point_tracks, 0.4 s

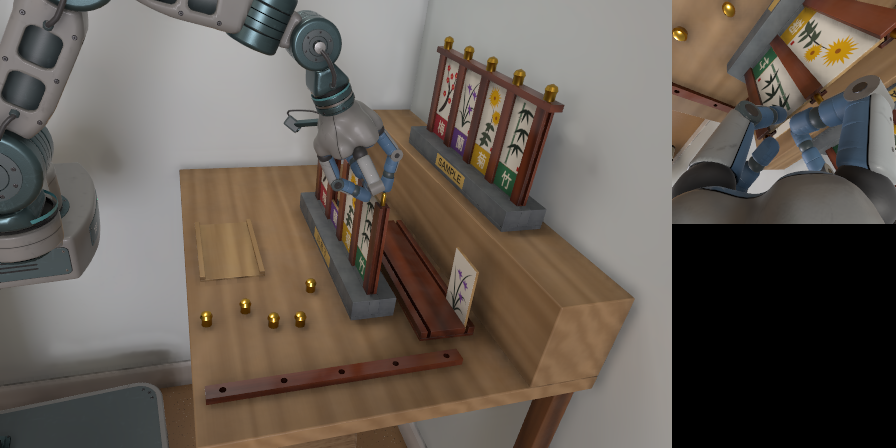R 55 -56 853, 34 74 58, 90 -44 3, 16, tips 0 -8 157, 21 0 125, 0 26 158, -21 0 125. Base. Camera 595, 9 -86 -50
0: (344.4, 127.3, 0.783)
1: (358.7, 193.7, 0.852)
2: (378.1, 184.4, 0.853)
3: (0.000, -0.008, 0.157)
4: (0.021, 0.000, 0.125)
5: (0.000, 0.026, 0.158)
6: (-0.021, 0.000, 0.125)
base: (0.000, 0.000, 0.000)

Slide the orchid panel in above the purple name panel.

0: (393.6, 116.3, 0.762)
1: (400.3, 186.7, 0.829)
2: (420.5, 178.3, 0.831)
5: (0.000, 0.026, 0.157)
